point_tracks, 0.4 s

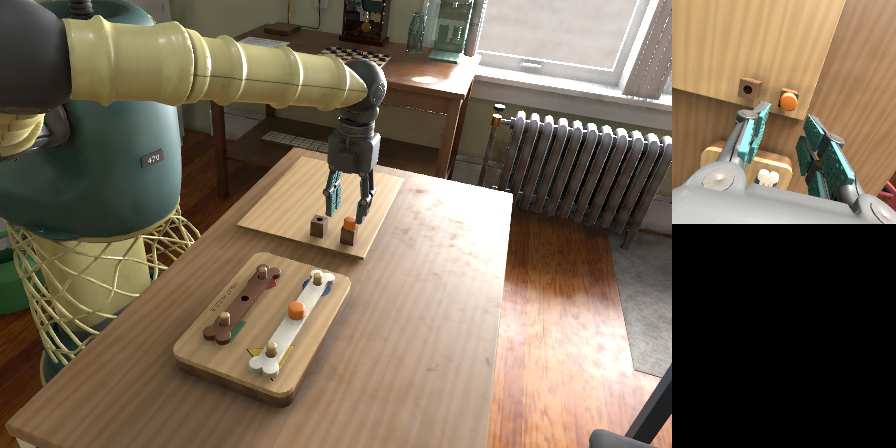R 23 -33 937, -7 84 55, 93 25 -27, 46. Camera 597, 6 -83 -55
0: (352.8, 147.1, 0.872)
1: (331.0, 201.2, 0.946)
2: (363.8, 209.6, 0.929)

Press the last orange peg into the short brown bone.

0: (356.2, 147.4, 0.899)
1: (335.0, 199.9, 0.973)
2: (366.9, 207.9, 0.956)
